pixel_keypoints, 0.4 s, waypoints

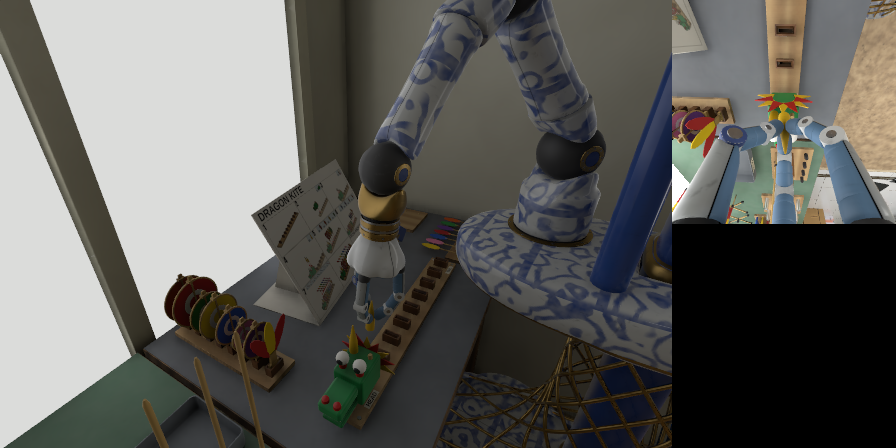R 60 151 603, -4 91 41, 47 38 -80, 5, tips 0 -9 145, 9 5 145, -9 6 146. Base. Camera 592, -4 -89 -46

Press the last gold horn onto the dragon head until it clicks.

R539569476522645500545679450t500532475i462478460m538477460 B500501500
